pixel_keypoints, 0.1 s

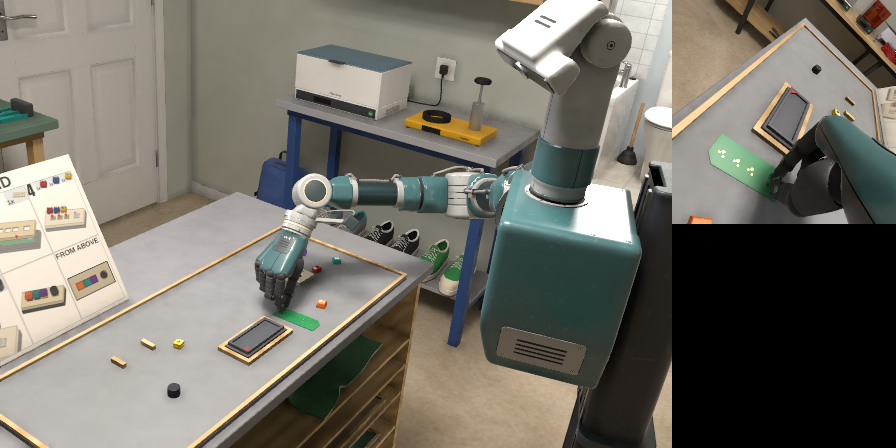R -103 154 1347, -9 90 42, -49 32 -81, 0, tips 15 38 124, 16 55 126, 6 44 69, -10 40 62, -21 39 56. Base. Camera 762, 8 -90 -43

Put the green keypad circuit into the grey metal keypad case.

R450529497t501506498i501495498m500500498r500500499l500500499 B500500500
